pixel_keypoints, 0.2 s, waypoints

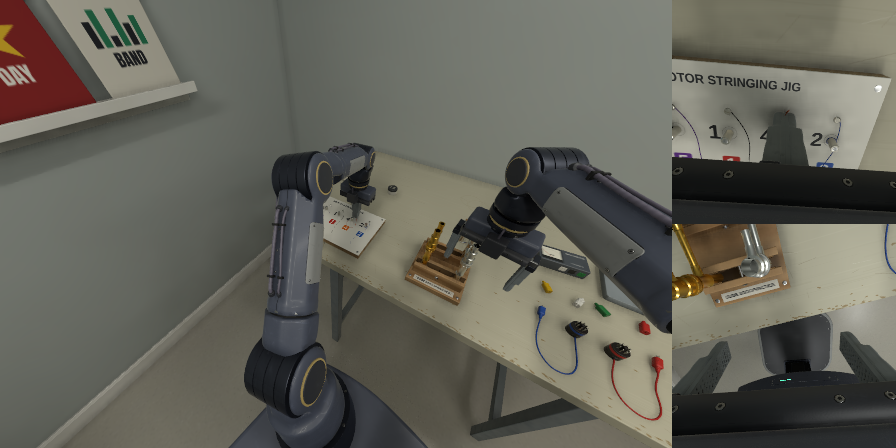R 292 88 485, 0 72 69, 73 47 -49, 110. L 72 -38 846, 0 72 69, 83 39 -40, 0. Camera 1455, 0 -72 -69

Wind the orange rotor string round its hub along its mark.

R668500500609537500674590501 L524448478525492478518486483
